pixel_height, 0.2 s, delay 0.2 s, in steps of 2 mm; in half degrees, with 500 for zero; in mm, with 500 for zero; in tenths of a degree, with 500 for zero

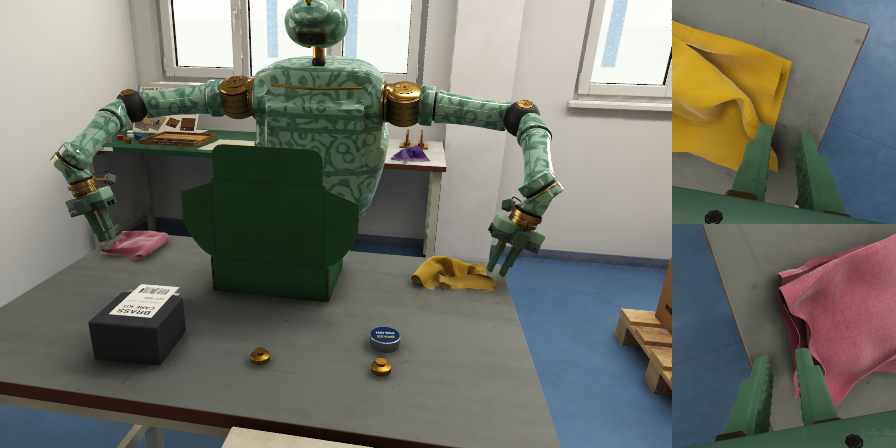R -593 485 1208, 31 95 -5, 93 -31 -17, 20. L 390 486 1056, -32 95 4, 94 32 -10, 20. Base. Camera 1296, 1 34 94, 100 -2 0

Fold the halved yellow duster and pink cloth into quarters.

R112220426501500509528 L491250426498500492528 B500500500
